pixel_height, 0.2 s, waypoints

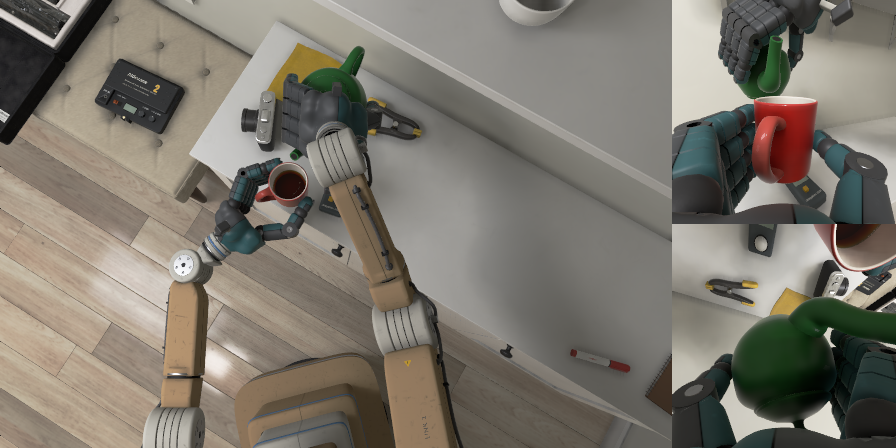R -14 976 373, -5 80 60, -100 -9 4, 131, tips 0 -81 180, 43 76 184, 14 76 184, -14 76 184, -43 76 184. L -104 1098 240, 77 -9 63, 63 0 -78, 69, tips 0 49 180, 43 -45 184, 14 -45 184, -14 -45 184, -43 -45 184. Camera 1289, 0 99 15, 100 0 0

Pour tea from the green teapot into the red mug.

R335101317493500505485t500517503i500493501m500491501r500491501l500493501 L288187191500500500485t500481497i500510499m500510499r500510498l500509499
